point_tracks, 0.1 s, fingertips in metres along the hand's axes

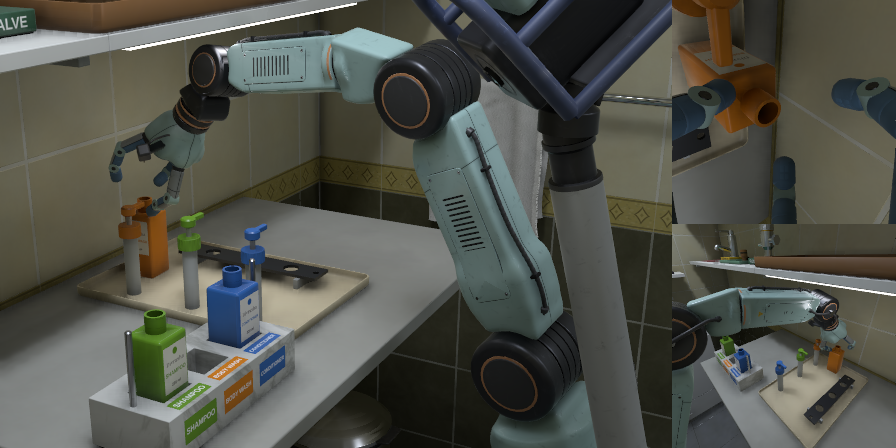R -301 -58 1501, -56 64 53, -41 -77 50, 71, tips 0 -44 146, 38 22 147, -37 22 147. Base. Camera 1428, 0 -95 -32
0: (179.1, 133.2, 1.438)
1: (152.2, 207.9, 1.479)
2: (134.5, 164.5, 1.524)
3 thumb: (0.000, -0.044, 0.146)
4 index: (0.038, 0.022, 0.147)
5 middle: (-0.037, 0.022, 0.147)
base: (0.000, 0.000, 0.000)

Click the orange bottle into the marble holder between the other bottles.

0: (179.5, 134.7, 1.438)
1: (153.8, 210.3, 1.478)
2: (135.5, 167.3, 1.525)
5 middle: (-0.038, 0.022, 0.147)
